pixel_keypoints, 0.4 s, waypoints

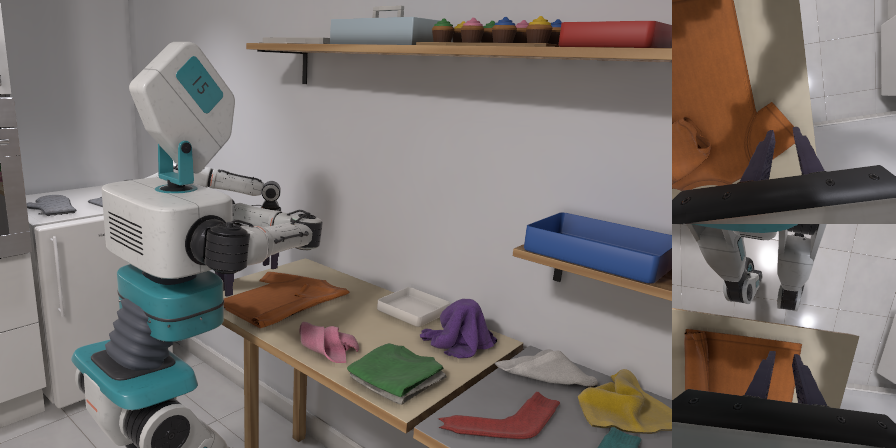R -341 202 1715, -3 96 28, -71 -22 67, 32. L -229 138 1948, -5 96 27, -71 -22 67, 34. Base. Camera 1514, 4 -96 -28

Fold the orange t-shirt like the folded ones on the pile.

R385550507391608507381601507 L436516505431562506441569506 B500500500
